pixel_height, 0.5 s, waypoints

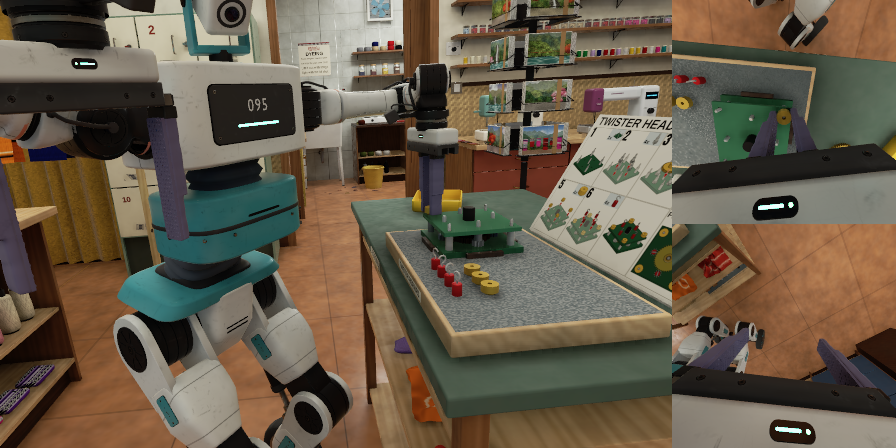R -208 114 361, 0 100 0, -57 0 -82, 128. L 190 233 896, 0 100 0, -30 0 95, 26. Base. Camera 333, -2 28 96, 100 6 0

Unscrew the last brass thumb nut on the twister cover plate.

R108247218 L430206100500363500474 B500500500
